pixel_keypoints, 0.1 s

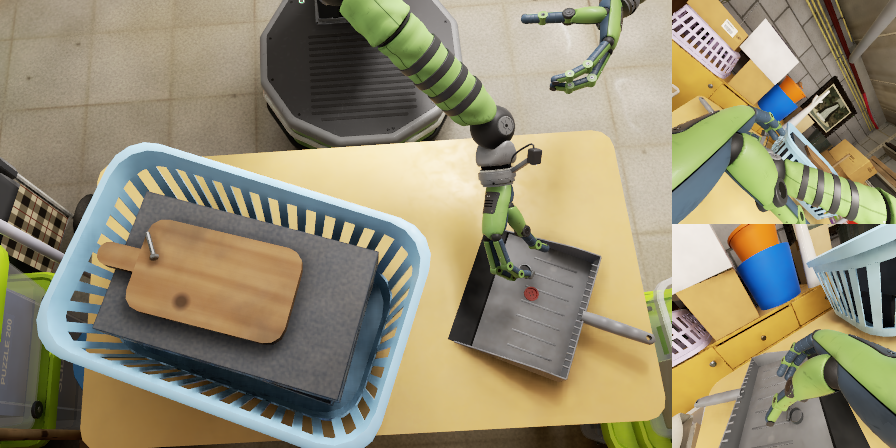R 358 62 1178, 64 68 35, -64 73 -25, 50, tips 15 9 147, 23 73 144, 7 74 144. L 345 -292 1079, -95 30 9, -24 -88 42, 118, tips 15 27 141, 23 -110 144, 6 -110 144. Camera 1242, -5 -31 -95

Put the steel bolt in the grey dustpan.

R659478490707523492684569490t500500500i500500500m500500500 L774203500689192500720286500
